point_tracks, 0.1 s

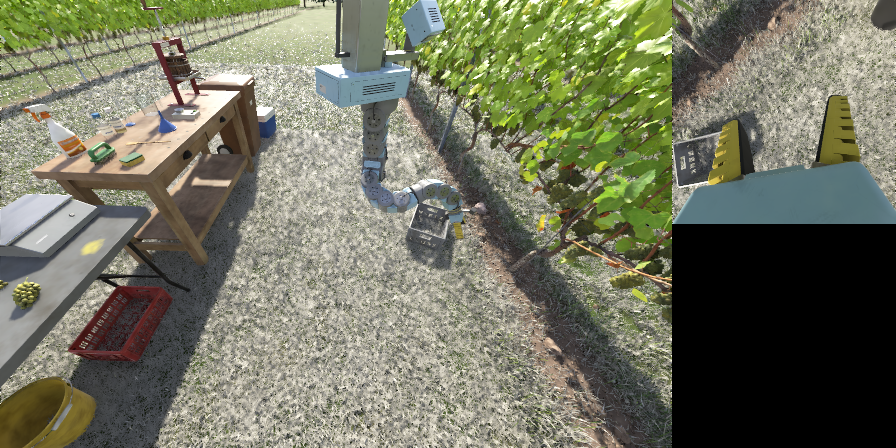R 655 37 1189, 48 77 41, -45 62 -64, 92. Base. Camera 1557, 2 -71 -70
0: (454.6, 211.9, 1.140)
1: (461.8, 223.5, 1.225)
2: (459.8, 237.3, 1.153)
base: (0.000, 0.000, 0.000)

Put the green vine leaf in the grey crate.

0: (453.2, 214.7, 1.153)
1: (460.4, 225.9, 1.238)
2: (458.3, 239.8, 1.166)
